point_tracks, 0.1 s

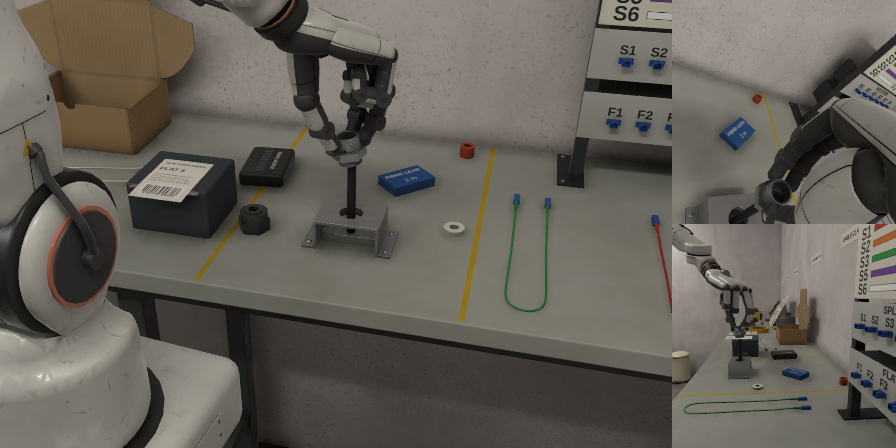R 12 -115 971, 13 83 54, 76 -43 49, 22, tips 22 46 176, 33 89 178, 9 89 177, -15 61 79, -31 59 72. Camera 1418, 0 -86 -51
0: (332.0, 44.1, 0.907)
1: (331.5, 139.8, 0.961)
2: (356.3, 127.6, 0.981)
3: (0.022, 0.046, 0.176)
4: (0.033, 0.089, 0.178)
5: (0.009, 0.089, 0.177)
6: (-0.015, 0.061, 0.079)
7: (-0.031, 0.059, 0.072)

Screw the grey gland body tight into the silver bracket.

0: (334.3, 48.1, 0.910)
1: (338.2, 141.1, 0.968)
2: (353.9, 133.3, 0.981)
3: (0.023, 0.057, 0.173)
4: (0.032, 0.082, 0.176)
5: (0.009, 0.085, 0.175)
6: (-0.015, 0.062, 0.079)
7: (-0.030, 0.059, 0.073)
